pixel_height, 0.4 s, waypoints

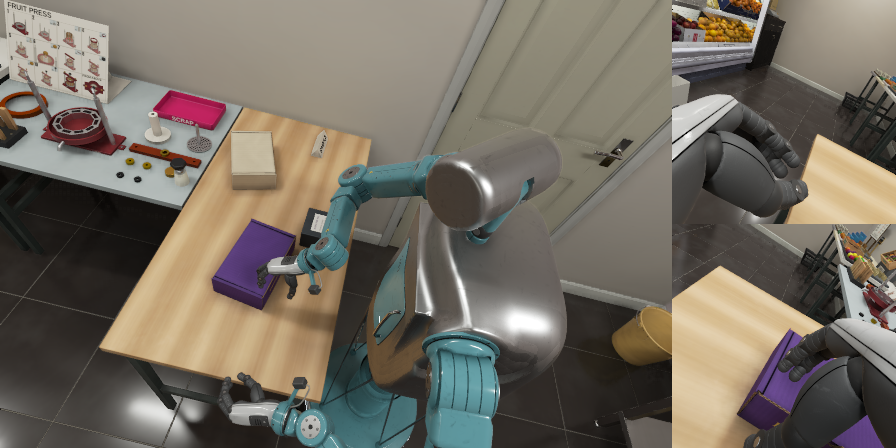R -12 928 495, -10 98 -17, -94 -4 34, 68, tips 15 5 125, 21 88 126, 4 88 126. L -81 917 247, -44 45 77, 87 0 50, 13, tips 15 -33 124, 21 -60 125, 5 -60 125. Base. Camera 1070, 13 77 62, 99 -16 0

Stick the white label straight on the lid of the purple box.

R288263132510497517474t500514500i500488500m500487500 L234380152500500500501t500501500i500501500m500500500 B500500500
